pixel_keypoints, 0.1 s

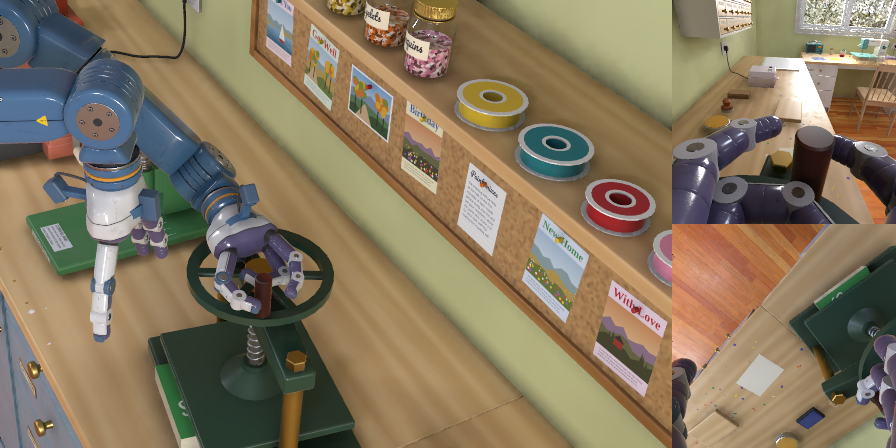R -235 68 1193, -2 80 59, 23 -58 79, 126, tips 0 -75 146, 12 74 147, -12 74 147. L -71 91 1337, 49 68 -55, -85 24 -46, 17, tips 0 38 141, 12 -10 146, -12 18 83. Camera 2036, 9 -80 -59

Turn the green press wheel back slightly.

R281460499266652499315532499i500500500m500500500 L403509500423615496463597503t500512505i500477505m500501500
